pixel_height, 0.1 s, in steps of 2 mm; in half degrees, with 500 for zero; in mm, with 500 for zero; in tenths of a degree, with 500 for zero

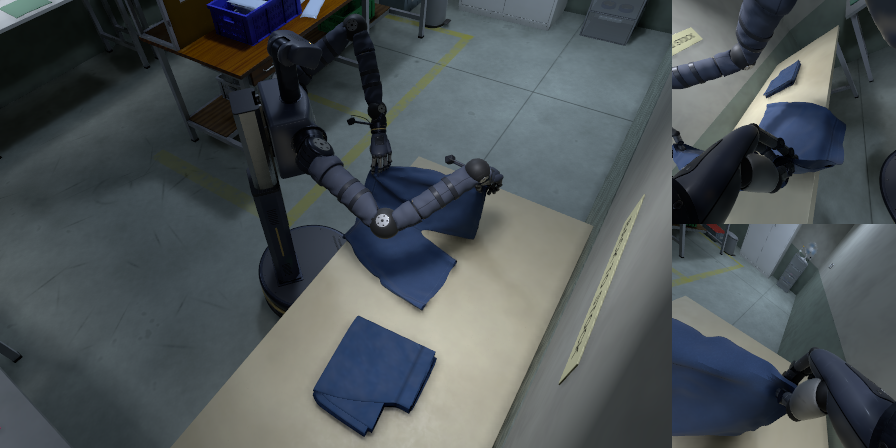R 419 1119 1045, 4 100 4, 65 -6 76, 0, tips 16 46 121, 18 60 126, 4 57 125, -12 52 122, -28 55 109. L 79 1201 1256, 1 99 -17, -4 17 98, 0, tips 20 -46 122, 31 -56 126, 4 -50 124, -13 -47 122, -27 -49 109. Base. Camera 2147, -5 77 64, 100 7 0

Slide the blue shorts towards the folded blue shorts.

R476193520501499500500t502520490i501480492m501493497r500501500l500500500 L373170476503508500500t499476487i489519491m500506496l500500500 B500500500
